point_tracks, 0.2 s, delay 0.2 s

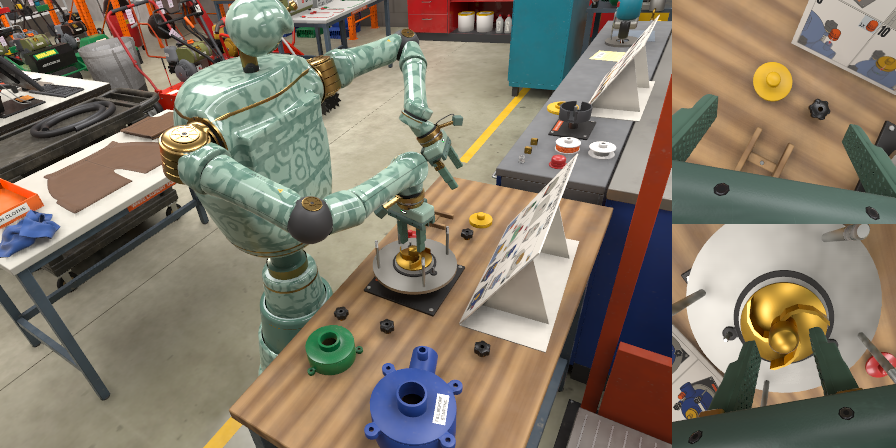R 192 46 1191, 14 81 57, -65 -36 67, 44. L 341 -143 1351, 60 74 31, -31 57 -76, 110. Base. Camera 1717, -13 -81 -57
0: (409.1, 201.4, 1.123)
1: (421.3, 246.3, 1.169)
2: (401.9, 236.6, 1.212)
10: (432.1, 139.7, 1.313)
11: (451.8, 184.7, 1.301)
12: (457.2, 162.1, 1.400)
base: (0.000, 0.000, 0.000)

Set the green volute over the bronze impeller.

0: (378.4, 200.4, 1.076)
1: (409.7, 241.8, 1.106)
2: (384.7, 239.6, 1.158)
